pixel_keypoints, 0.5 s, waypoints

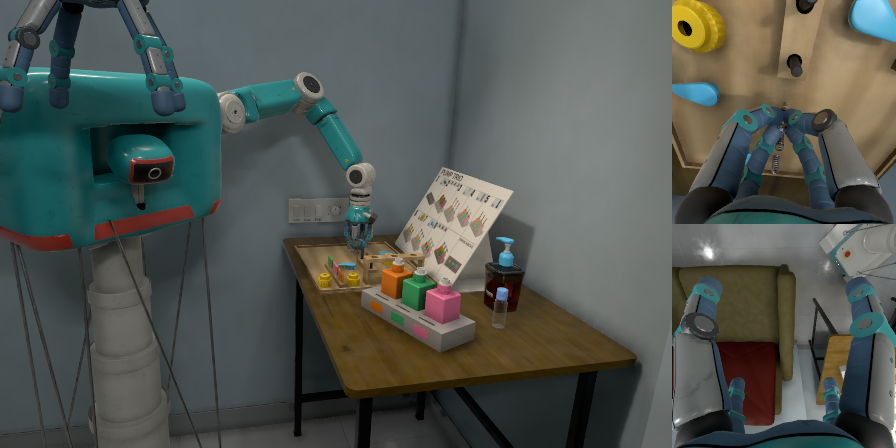R -193 -105 396, -3 97 26, 54 -20 82, 126, tips 0 -73 123, 72 0 123, 0 72 123, -72 0 123. L 67 64 1429, -3 97 26, -37 23 -90, 6, tips 0 8 123, 9 0 123, 0 -11 123, -10 0 123. Base. Camera 1222, 3 -97 -26

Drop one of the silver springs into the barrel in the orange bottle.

R257106499176308499341313499 L529438450525500453527498448t500496498i494500497m500505498r505500498 B500500500
